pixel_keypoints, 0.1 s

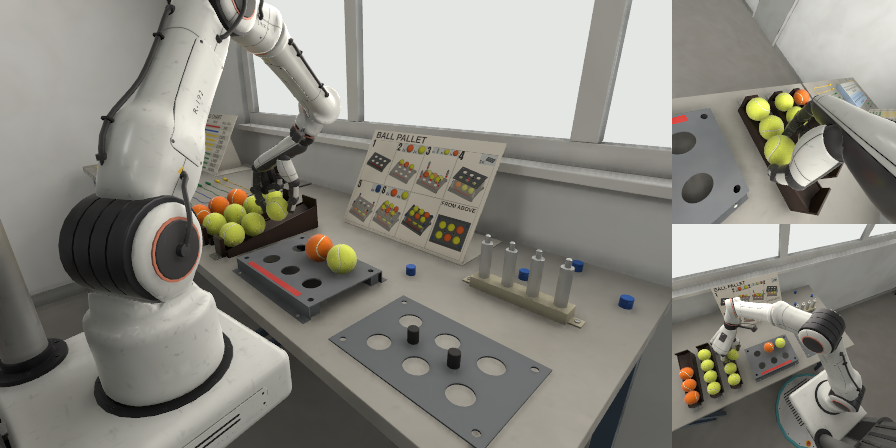R -159 -50 1044, 5 92 38, -95 -7 30, 34, tips 21 28 177, 22 106 178, 9 61 93, -14 58 83, -30 58 75. Base. Camera 436, -4 -93 -37

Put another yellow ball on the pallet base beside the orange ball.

R444410460455478463441477458t501511498i501490499m500501497r499501497l500501498 B500500500
